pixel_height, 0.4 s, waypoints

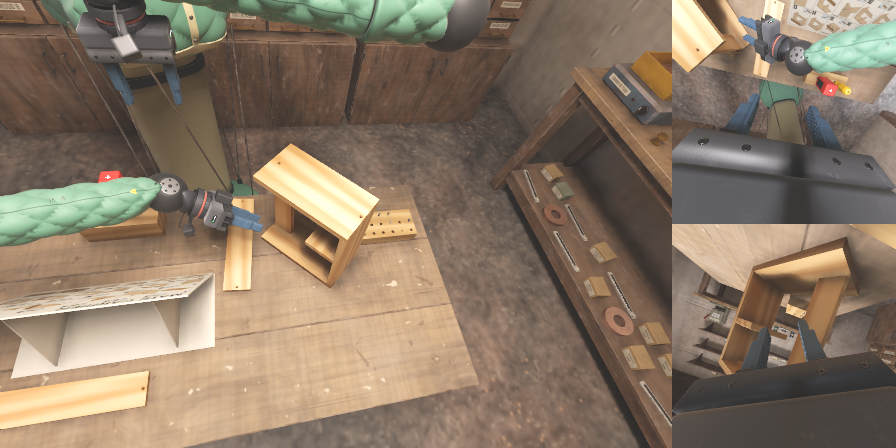R -107 717 420, 87 49 0, -29 52 80, 40. L -259 401 469, 0 100 0, -98 0 -18, 66. Base. Camera 868, 11 85 51, 99 -13 0

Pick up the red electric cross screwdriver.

R277226155436477464500 L152094467 B500500500
